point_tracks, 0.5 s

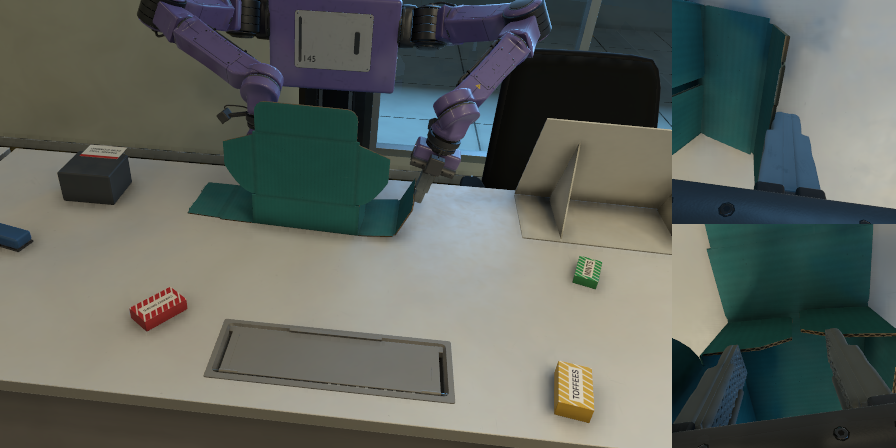R -161 -104 1357, -5 85 52, 11 -52 85, 67. L 181 -63 1333, -28 78 56, 95 32 3, 0. Base. Camera 1483, 4 -84 -55
0: (261.6, 125.7, 1.294)
1: (258.1, 185.3, 1.320)
2: (266.3, 167.7, 1.394)
10: (438.6, 147.2, 1.266)
11: (422.1, 195.4, 1.333)
12: (413.5, 192.4, 1.333)
base: (0.000, 0.000, 0.000)

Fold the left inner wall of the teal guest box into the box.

0: (260.2, 133.6, 1.299)
1: (257.4, 192.8, 1.327)
2: (265.6, 173.6, 1.401)
10: (409.4, 129.8, 1.252)
11: (395.5, 181.2, 1.321)
12: (369.9, 168.6, 1.315)
